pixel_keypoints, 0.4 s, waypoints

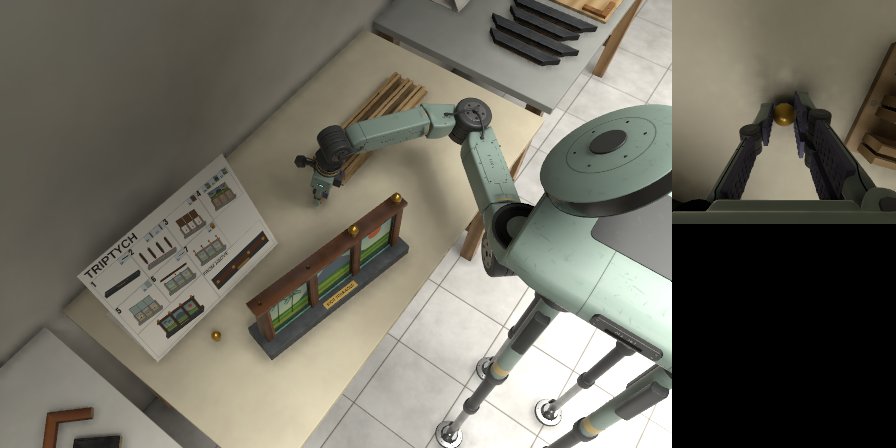R -46 -76 1615, -17 46 87, 33 -80 49, 22. Base. Camera 1360, 0 -53 -85

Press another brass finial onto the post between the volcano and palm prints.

R489417406482466411482451409 B500500500
